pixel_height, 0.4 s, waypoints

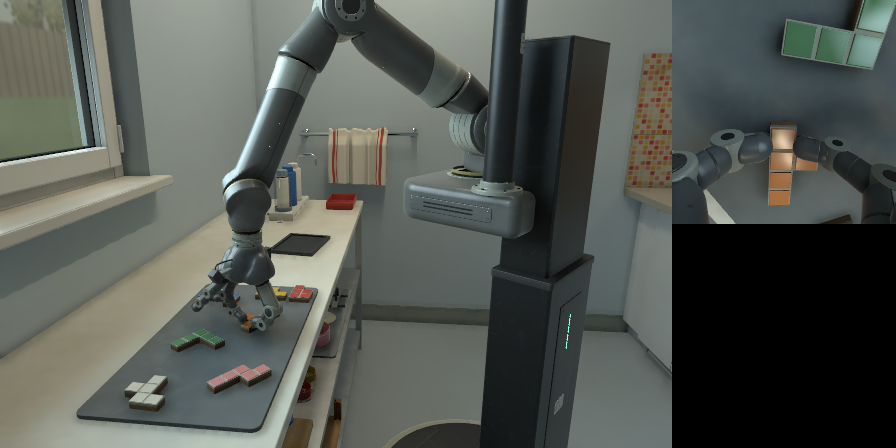R -188 456 905, -4 100 3, -84 -5 55, 17, tips 0 -22 158, 30 125 157, 0 18 160, -30 125 157. Camera 479, 0 26 97, 100 1 0

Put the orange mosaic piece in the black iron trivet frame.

R248322024500500500485t500507496i500493506m500487493r500493506
